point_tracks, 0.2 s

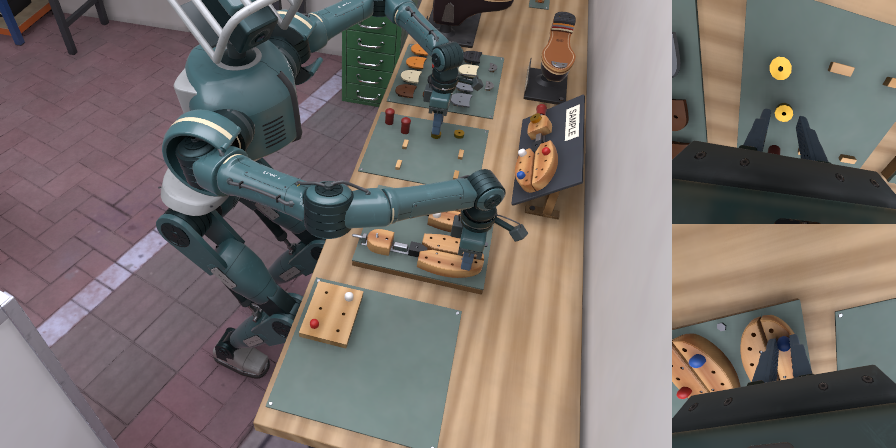R 280 77 1274, 1 67 74, -28 71 -65, 18. L 275 -268 1612, 1 67 74, -28 71 -64, 37. Base. Camera 1058, -1 -67 -74
0: (475.7, 220.8, 1.186)
1: (467.6, 252.4, 1.287)
2: (465.1, 265.5, 1.262)
10: (442.2, 86.2, 1.523)
11: (434.9, 130.1, 1.594)
12: (438.6, 117.4, 1.630)
base: (0.000, 0.000, 0.000)

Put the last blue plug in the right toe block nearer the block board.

0: (474.8, 225.2, 1.196)
1: (466.1, 259.2, 1.291)
2: (464.8, 266.2, 1.278)
10: (442.3, 86.6, 1.524)
11: (435.0, 130.4, 1.594)
12: (438.7, 117.7, 1.630)
